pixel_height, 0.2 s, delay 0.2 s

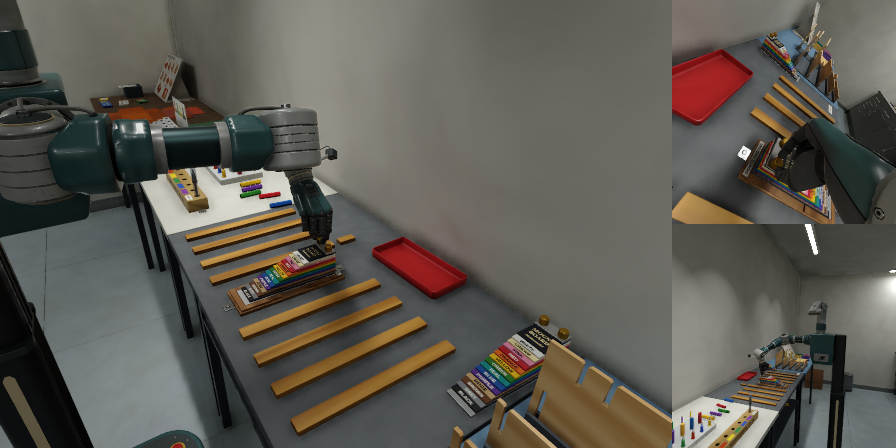R -39 500 862, 0 100 -1, 52 -1 -85, 3, tips 11 34 125, 17 60 125, 7 45 74, -10 40 66, -21 39 60. Base. Camera 598, 0 47 88, 100 0 0

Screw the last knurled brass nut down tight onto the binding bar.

R319236098500500500508t505494500i498505500m500500500r500500500l500500500 B500500500
